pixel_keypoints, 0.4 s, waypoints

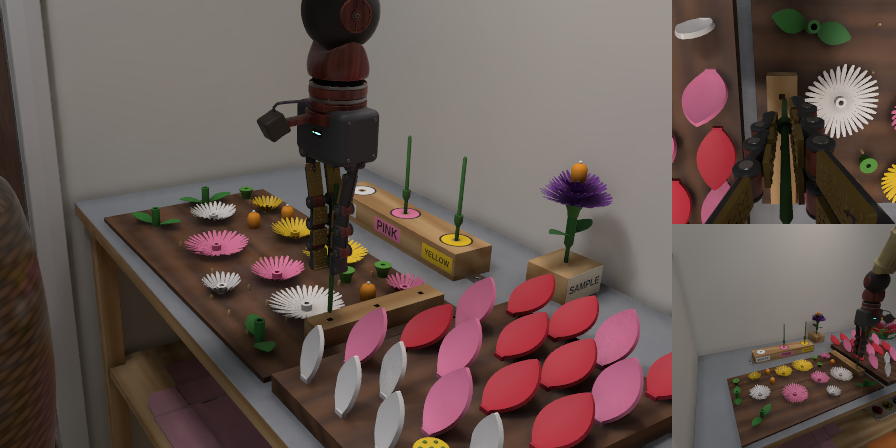R -3 36 908, -3 93 37, -58 -32 75, 10. Camera 489, 3 -93 -37

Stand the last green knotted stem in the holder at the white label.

R510322647513457643502449637
